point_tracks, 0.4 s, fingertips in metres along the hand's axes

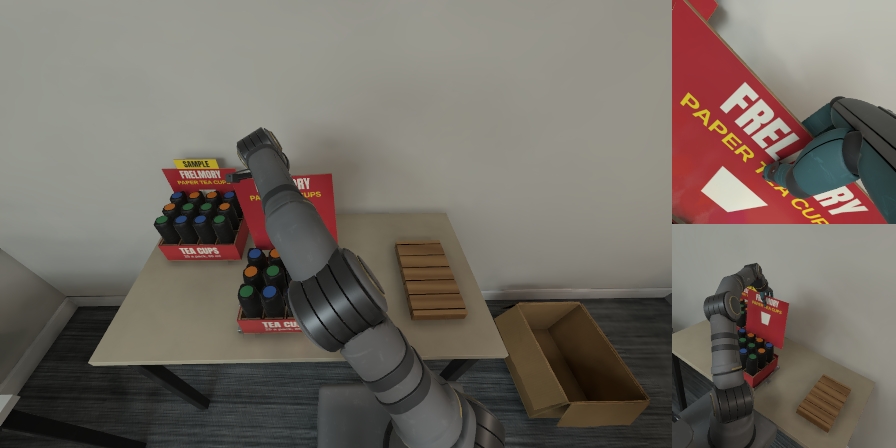R -135 -83 694, 7 67 74, -1 -74 67, 0, tips 13 33 103, 18 42 105, 1 43 105. Base. Camera 1541, 0 -70 -71
0: (270.5, 149.7, 0.605)
1: (281.6, 193.1, 0.688)
2: (282.6, 187.9, 0.701)
3 thumb: (0.013, 0.033, 0.103)
4 index: (0.018, 0.042, 0.105)
5 middle: (0.001, 0.043, 0.105)
base: (0.000, 0.000, 0.000)

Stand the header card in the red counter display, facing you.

0: (262.5, 158.3, 0.615)
1: (274.4, 199.9, 0.698)
2: (275.5, 194.7, 0.711)
3 thumb: (0.018, 0.063, 0.087)
4 index: (0.015, 0.020, 0.092)
5 middle: (0.004, 0.034, 0.100)
